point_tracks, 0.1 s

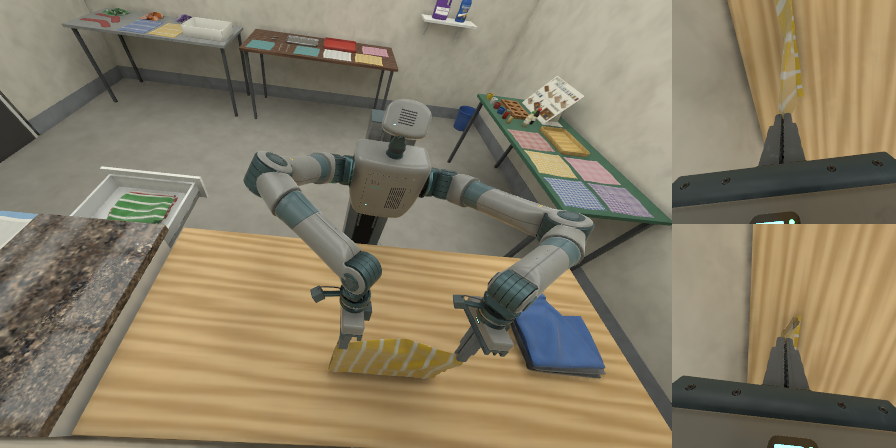R 19 313 654, -12 82 56, 3 -56 83, 2. L 338 353 667, -12 82 56, 4 -56 83, 2. Base. Camera 1752, 11 -63 -77
0: (349.1, 313.3, 0.587)
1: (342.3, 345.5, 0.645)
2: (342.4, 337.4, 0.663)
10: (480.7, 328.1, 0.600)
11: (459.0, 349.9, 0.676)
12: (462.2, 358.2, 0.658)
base: (0.000, 0.000, 0.000)

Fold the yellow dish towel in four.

0: (351.0, 314.1, 0.565)
1: (343.5, 346.4, 0.625)
2: (343.5, 338.8, 0.641)
10: (487.1, 329.9, 0.577)
11: (463.8, 351.9, 0.654)
12: (466.8, 359.6, 0.637)
